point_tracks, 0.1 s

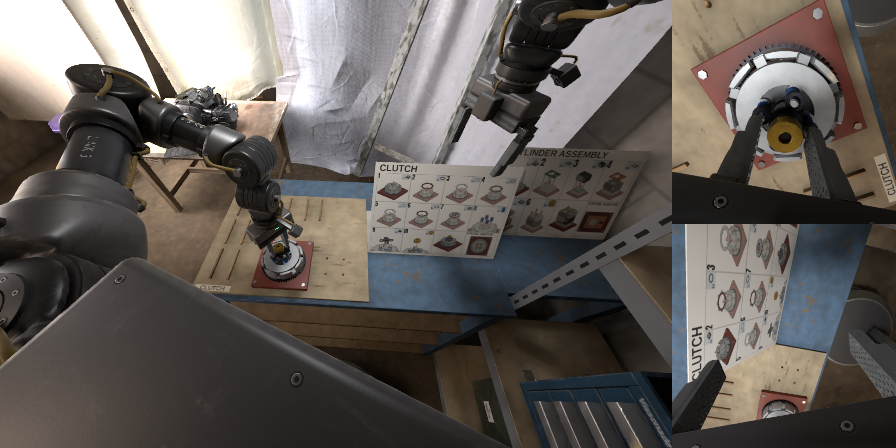R 280 -145 451, 0 62 79, 36 74 -57, 110. L -165 65 646, 0 61 79, -67 58 -45, 38. Base. Head 24 52. Camera 669, 0 -62 -79
0: (511.3, 85.4, 0.356)
1: (453.0, 134.5, 0.488)
2: (499.4, 170.4, 0.413)
10: (267.8, 219.5, 0.552)
11: (269.5, 252.1, 0.633)
12: (285.5, 239.4, 0.660)
base: (0.000, 0.000, 0.000)
head: (0.418, 0.907)

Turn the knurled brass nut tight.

0: (510.8, 86.1, 0.357)
1: (452.7, 134.9, 0.489)
2: (499.0, 170.8, 0.414)
10: (267.9, 219.6, 0.552)
11: (273.8, 255.1, 0.628)
12: (281.4, 236.8, 0.666)
